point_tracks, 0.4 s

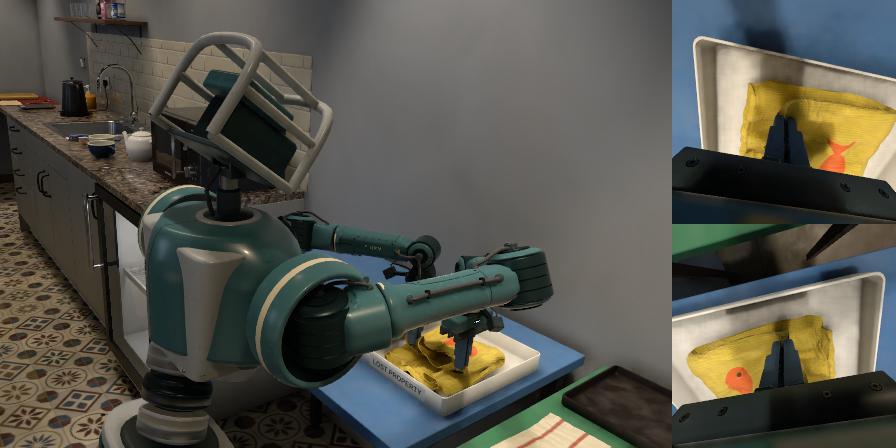R 265 292 1249, -5 95 32, -79 16 -60, 3. L 178 257 1341, -6 95 31, 81 -13 57, 3. Base. Camera 1507, 5 -95 -31
0: (467.5, 309.9, 1.211)
1: (464.0, 359.3, 1.256)
2: (456.9, 362.5, 1.242)
10: (418.9, 288.0, 1.304)
11: (417.0, 335.1, 1.348)
12: (409.5, 337.5, 1.335)
base: (0.000, 0.000, 0.000)

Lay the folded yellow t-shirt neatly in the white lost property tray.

0: (467.5, 308.0, 1.209)
1: (463.8, 357.8, 1.254)
2: (457.5, 360.6, 1.242)
10: (419.0, 286.2, 1.302)
11: (416.6, 333.5, 1.345)
12: (410.1, 335.6, 1.334)
